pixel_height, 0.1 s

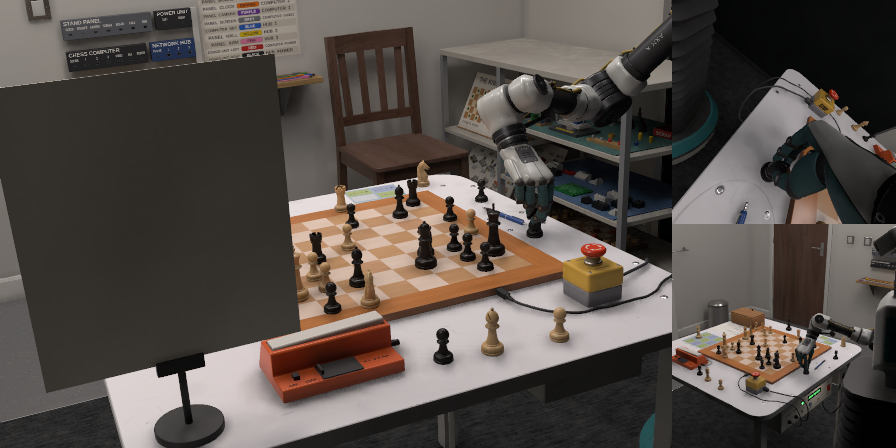R 348 547 1528, 0 100 0, 37 0 -93, 8, tips 14 31 124, 24 54 126, 6 54 125, -10 40 64, -21 39 58. Base. Camera 591, -2 33 94, 100 7 0

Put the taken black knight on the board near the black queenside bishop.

R535213047500500500492t501507498i499494498m500498499r500500497l500500498 B500500500
